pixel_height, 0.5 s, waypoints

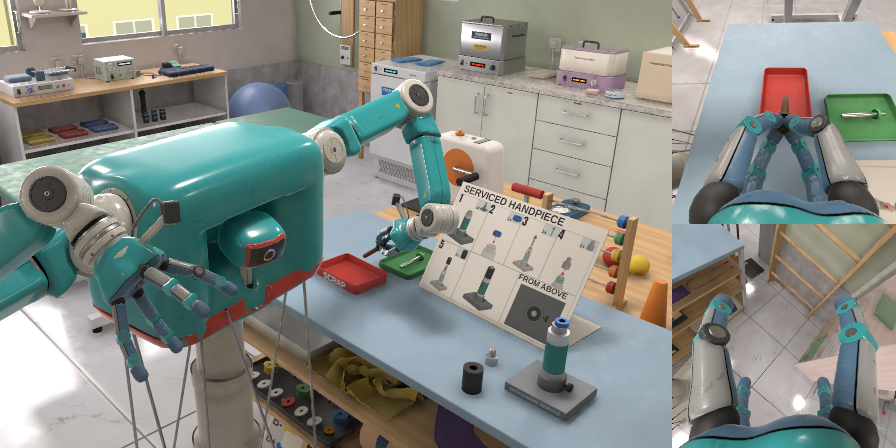R -173 423 684, 71 64 -29, -59 31 -74, 126, tips 0 -73 123, 72 0 123, 0 72 123, -72 0 123. L 122 722 1566, -53 59 61, 26 -57 78, 6, tips 0 9 123, 10 0 124, 0 -10 123, -10 0 123. Base. Camera 869, 0 39 92, 100 0 0

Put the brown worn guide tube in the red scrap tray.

R186328446m500500500 L357247101514501511494t500486491i477500485m501521486r519500488 B500500500
